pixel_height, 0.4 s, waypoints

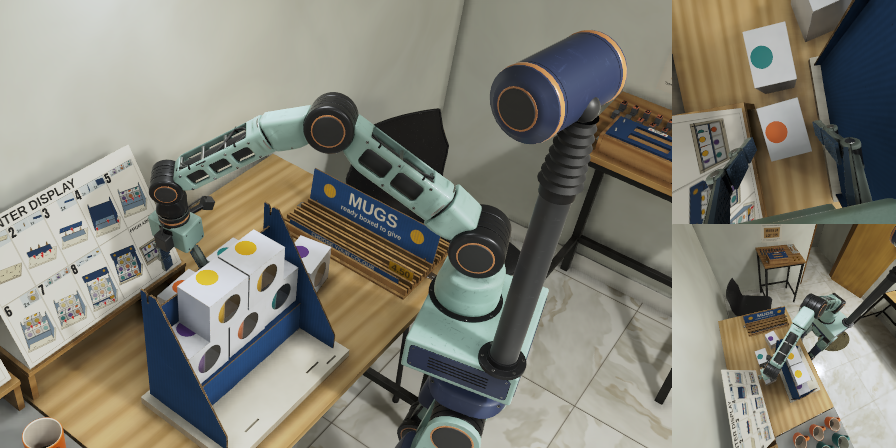R -221 1261 1307, 8 99 13, 85 0 -53, 97. Base. Camera 1388, 6 64 77, 100 -9 0

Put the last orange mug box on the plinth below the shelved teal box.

R186280101500500500500
